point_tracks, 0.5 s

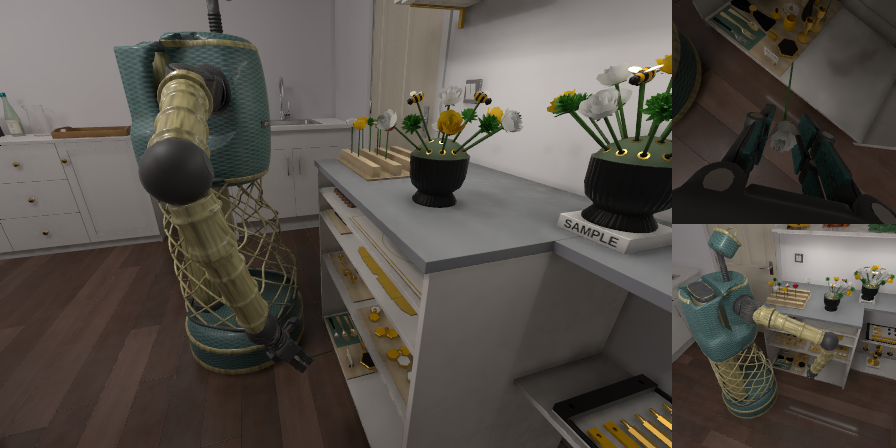R -113 436 973, 39 66 64, 63 31 -71, 33. Base. Camera 1146, -1 -92 -40
0: (280.9, 343.2, 0.897)
1: (295.4, 353.5, 0.992)
2: (304.5, 363.7, 0.954)
base: (0.000, 0.000, 0.000)

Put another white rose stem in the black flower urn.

0: (280.0, 332.4, 0.880)
1: (294.9, 344.0, 0.974)
2: (303.9, 353.9, 0.938)
